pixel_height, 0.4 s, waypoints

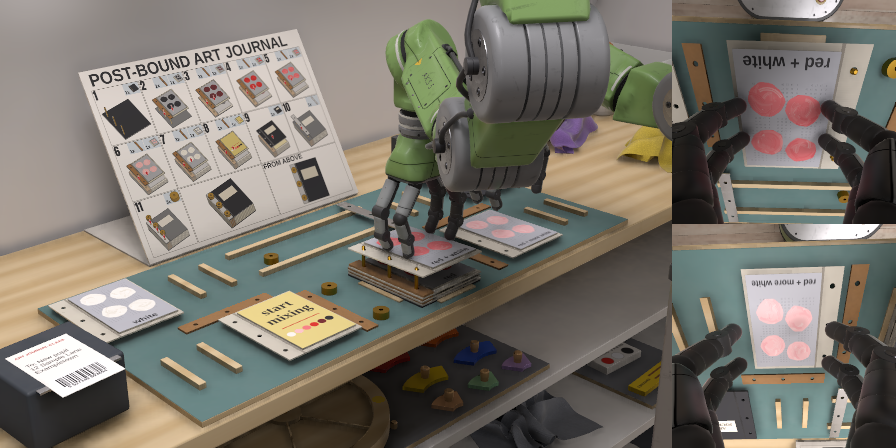R 246 541 1435, 0 100 0, -74 0 -67, 75, tips 19 -46 147, 18 46 147, -18 46 147, -18 -46 147. L 104 556 1300, 0 100 0, -73 0 -68, 67, tips 18 41 146, 18 -42 146, -18 -42 147, -18 43 147. Base. Camera 626, -1 38 92, 100 2 0

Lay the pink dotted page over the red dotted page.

R507188085500500500501t500499500i500501500r500500500 L418239064499502499485t500483497i500527495m500527495r500472495 B500500500
